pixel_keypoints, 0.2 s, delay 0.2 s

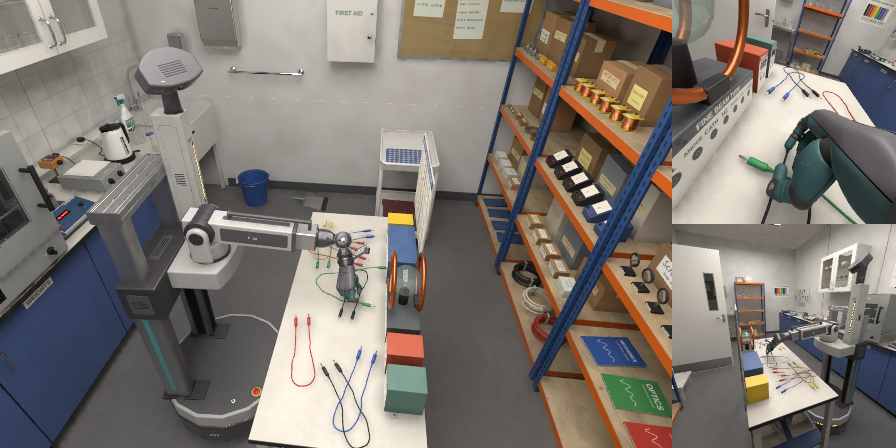R 86 286 1499, 38 81 45, -28 57 -78, 9, tips 17 28 104, 18 67 105, 6 36 87, -9 32 78, -18 32 71. Base. Camera 1152, 1 -81 -59

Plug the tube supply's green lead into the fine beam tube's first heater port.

R515583509528614505526619512t500501500i500497499m500500500r500500499l501500499 B500500500
